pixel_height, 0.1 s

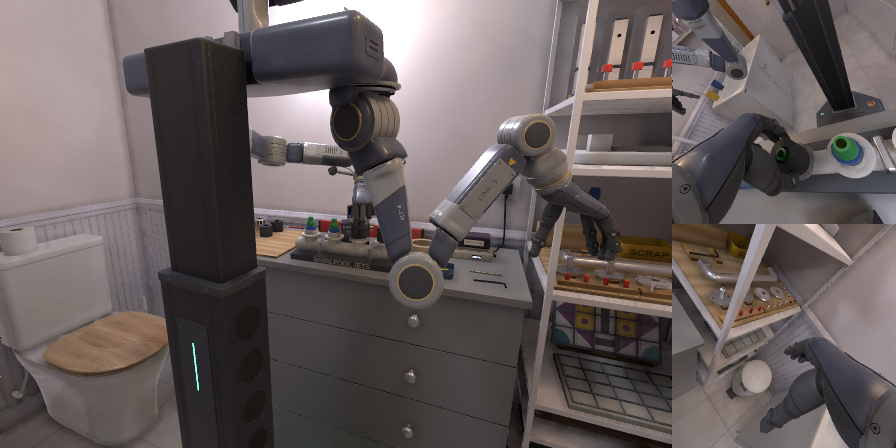R 425 200 603, -1 100 0, 100 1 2, 96, tips 15 -12 123, 21 106 124, 4 106 125, -13 107 122, -28 104 102. L 73 264 1055, 1 100 0, 3 0 100, 47, tips 14 -15 124, 24 -77 126, 7 -77 126, -10 -43 56, -22 -42 51. Base. Camera 388, 0 24 97, 100 1 0

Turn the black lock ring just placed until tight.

R565250188 L358225124500499501504t501503500i500497500m500498500r500500499l500501500 B500500500
